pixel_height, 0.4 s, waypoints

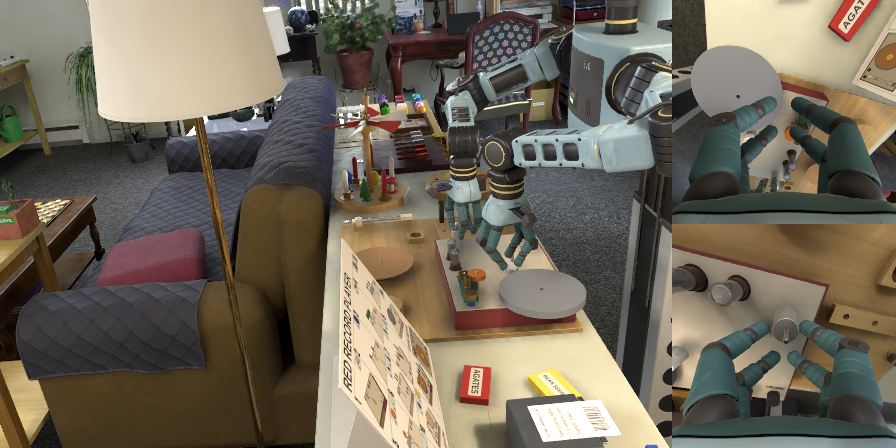R 244 667 1363, 0 100 0, -21 0 98, 30, tips 18 -23 131, 19 24 131, -19 11 127, -19 -12 128. L 272 593 1073, 1 100 2, -97 1 -25, 14, tips 18 15 131, 19 -15 131, -19 -15 131, -19 14 131. Base. Camera 772, -4 42 91, 100 10 0

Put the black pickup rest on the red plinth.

R456226104499371499499t500499500i500500499m500511503r500490503 L505256179500500500499t500500500i500501499m500501499r500500500 B500500500
